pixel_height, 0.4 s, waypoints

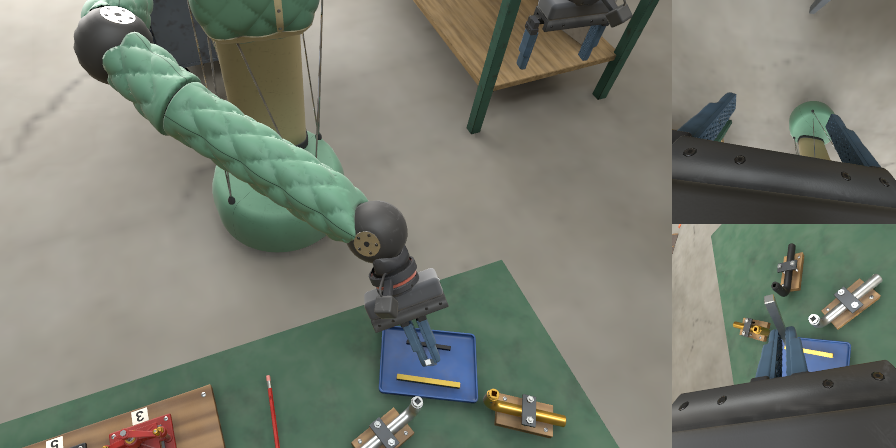R 137 756 288, 39 70 -59, -92 33 -22, 7. L 391 601 785, 0 100 0, -98 0 -21, 110. Camera 917, 0 82 57, 100 0 0

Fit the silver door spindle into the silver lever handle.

R419371155467468517493 L553055315500500500500
